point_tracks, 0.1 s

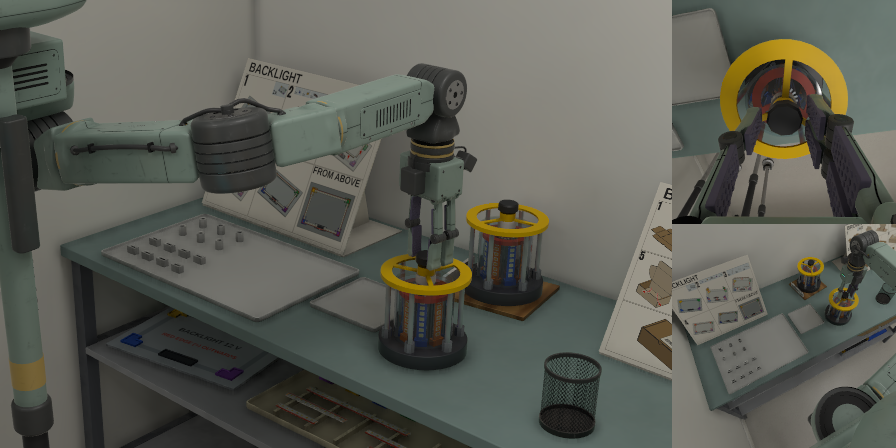R 137 38 1679, -1 93 37, 63 30 -71, 42. Camera 827, 2 -93 -37
0: (430.1, 172.9, 1.634)
1: (412.2, 242.2, 1.701)
2: (441.0, 255.2, 1.656)

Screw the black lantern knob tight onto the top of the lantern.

0: (430.1, 172.7, 1.635)
1: (406.8, 245.2, 1.690)
2: (446.3, 252.0, 1.667)
